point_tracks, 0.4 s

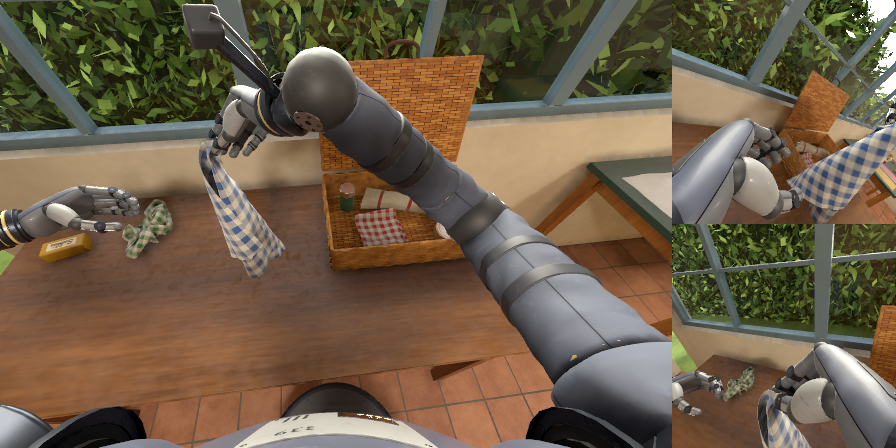R -183 -123 395, -70 50 51, -20 -82 53, 0, tips 16 41 125, 23 50 126, 4 48 126, -12 47 122, -28 49 109. L -407 -19 486, 95 24 21, -6 79 -61, 41, tips 15 -19 124, 21 -75 126, 4 -74 125, -13 -74 122, -28 -76 109. Base. Head 0 52. Camera 733, 0 -62 -79
0: (259.4, 83.8, 0.334)
1: (216.3, 148.1, 0.390)
2: (216.9, 139.6, 0.401)
3: (0.016, 0.041, 0.125)
4: (0.023, 0.050, 0.126)
5: (0.004, 0.048, 0.126)
6: (-0.012, 0.047, 0.122)
7: (-0.028, 0.049, 0.109)
10: (46.7, 197.0, 0.461)
11: (111.8, 225.9, 0.468)
12: (130.2, 201.5, 0.505)
13: (0.015, -0.019, 0.124)
14: (0.021, -0.075, 0.126)
15: (0.004, -0.074, 0.125)
16: (-0.013, -0.074, 0.122)
17: (-0.028, -0.076, 0.109)
base: (0.000, 0.000, 0.000)
head: (0.001, 0.907)

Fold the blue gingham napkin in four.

3: (0.017, 0.060, 0.118)
4: (0.020, 0.039, 0.122)
5: (0.005, 0.042, 0.123)
10: (44.8, 193.7, 0.458)
11: (110.3, 224.3, 0.466)
12: (129.3, 200.0, 0.503)
16: (-0.013, -0.075, 0.122)
base: (0.000, 0.000, -0.001)
